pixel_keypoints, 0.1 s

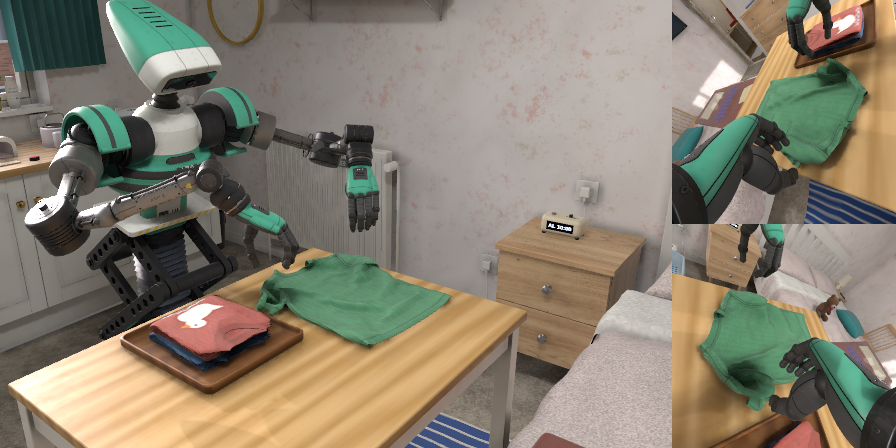R -137 77 1277, 3 94 33, 99 -8 15, 45, tips 15 17 124, 21 77 125, 4 77 125, -13 78 122, -28 80 109. L 46 -3 1484, 1 94 33, -3 -33 94, 36, tips 15 -22 124, 21 -72 125, 4 -73 125, -13 -73 121, -27 -75 110. Base. Camera 604, -2 -94 -33

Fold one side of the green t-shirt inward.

R429473500415556499449552499t500499500i500501500m500501500r500501500l500501500 L519426500518491500521503500t500500500i500500500m500500500r500500500l500500500 B500500500
